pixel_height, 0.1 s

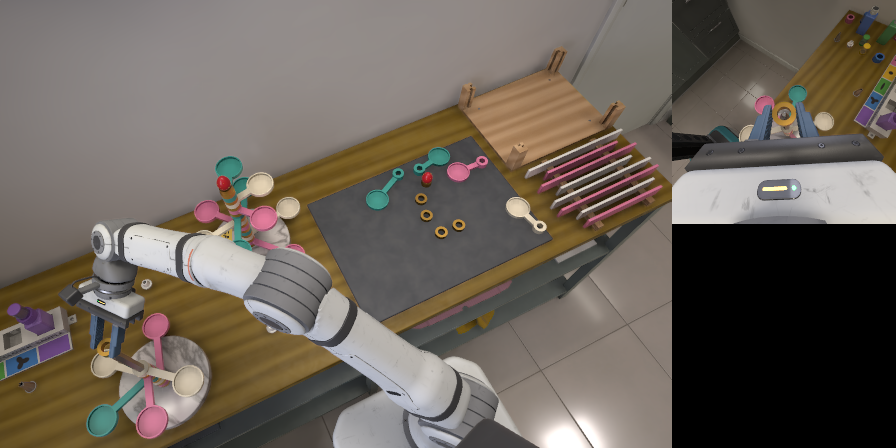R -478 866 228, -29 70 -65, -92 0 40, 33. Base. Camera 1193, -4 87 48, 100 5 0

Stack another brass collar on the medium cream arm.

R106347322500500500494
